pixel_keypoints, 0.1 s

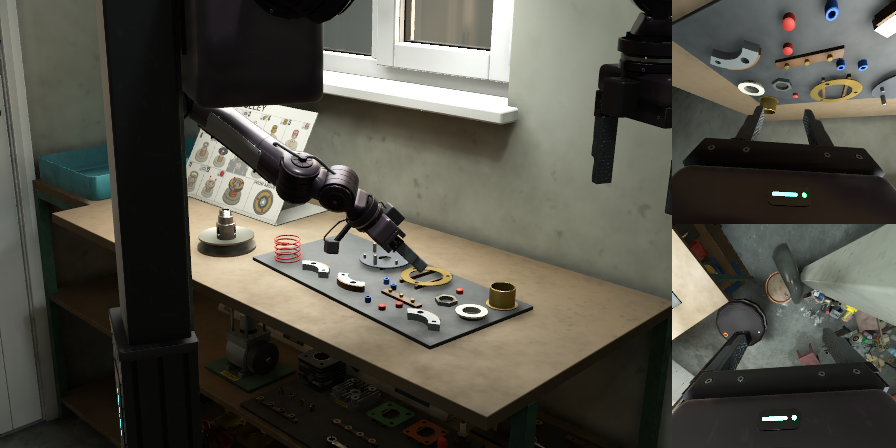R 315 -40 888, 0 95 31, 33 30 -90, 110. L 146 65 1604, 68 62 40, -26 -30 92, 57. Base. Camera 1466, 0 -95 -31

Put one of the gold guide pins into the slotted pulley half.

R812270500761420500841468500 L533515506571567497579579516 B500500500
